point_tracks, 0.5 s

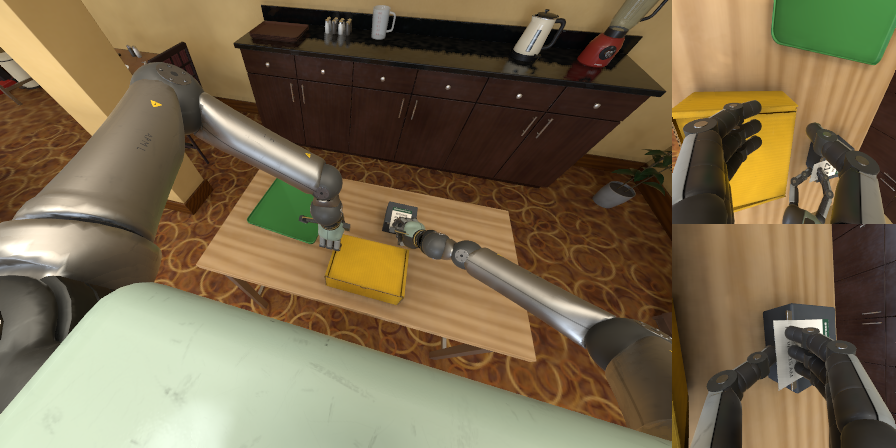R 243 19 851, -16 -18 97, 21 -97 -14, 9, tips 0 -15 145, 23 10 147, 0 12 147, -23 18 146. L -2 32 749, 8 28 95, 26 -93 25, 50, tips 0 34 145, 23 -33 147, 0 -33 147, -23 -33 147. Base. Head 16 56. Camera 803, 0 -55 -83
0: (415.1, 235.3, 0.735)
1: (398.1, 231.7, 0.854)
2: (400.0, 224.3, 0.849)
3: (0.000, -0.015, 0.145)
4: (0.023, 0.010, 0.147)
5: (0.000, 0.012, 0.147)
6: (-0.023, 0.018, 0.146)
10: (330.7, 222.2, 0.634)
11: (337.0, 222.8, 0.758)
12: (331.6, 242.5, 0.740)
13: (0.000, 0.034, 0.145)
14: (0.023, -0.033, 0.147)
15: (0.000, -0.033, 0.147)
16: (-0.023, -0.033, 0.147)
base: (0.000, 0.000, 0.000)
head: (0.271, 0.979)

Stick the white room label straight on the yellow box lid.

0: (415.1, 235.3, 0.735)
1: (398.4, 230.5, 0.853)
2: (399.7, 225.5, 0.850)
3: (0.000, -0.005, 0.141)
4: (0.023, 0.003, 0.144)
5: (0.000, 0.006, 0.145)
6: (-0.023, 0.015, 0.145)
10: (330.6, 222.2, 0.634)
11: (337.0, 222.8, 0.758)
12: (331.6, 242.5, 0.740)
13: (0.000, 0.033, 0.145)
